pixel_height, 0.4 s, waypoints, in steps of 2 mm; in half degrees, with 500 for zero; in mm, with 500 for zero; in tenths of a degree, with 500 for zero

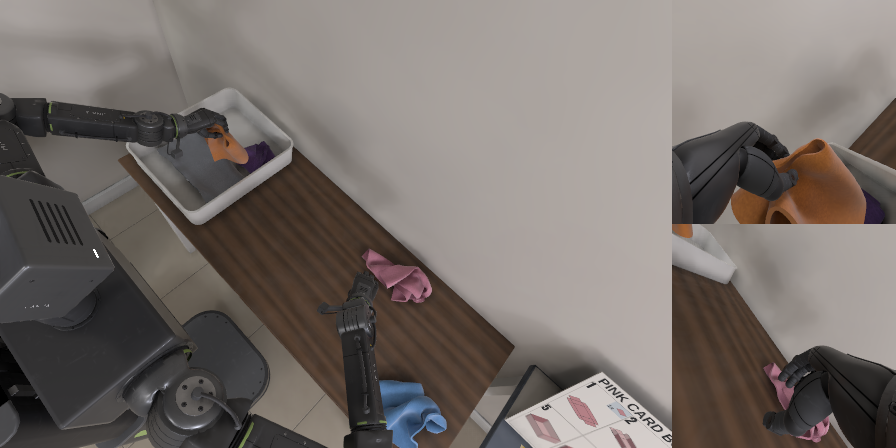R 168 898 263, 6 99 16, 35 -17 92, 40, tips 12 13 104, 18 65 105, 3 65 105, -11 65 102, -24 68 92. L -238 822 700, 43 85 31, -70 53 -48, 8, tips 15 -32 102, 18 -53 105, 3 -53 105, -11 -50 103, -23 -50 92. Base. Camera 1828, 11 89 45, 99 -13 0

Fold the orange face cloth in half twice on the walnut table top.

R355288465500500500499t500500500i500500500m500500500r500500500l500499499 L224132493503511501492t498493497i499507498m500502499r500501500l500500500 B500500500
